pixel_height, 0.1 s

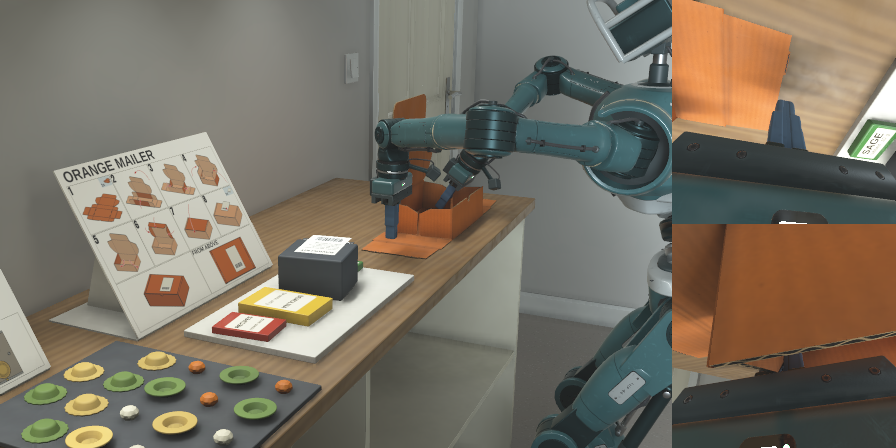R 266 529 2087, -48 84 24, -44 0 -90, 3. L 115 497 1714, 0 100 0, -44 0 -90, 0. Base. Camera 548, 0 27 96, 100 0 0

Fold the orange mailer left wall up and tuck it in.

R441206010501500500497 L389238038499500500500
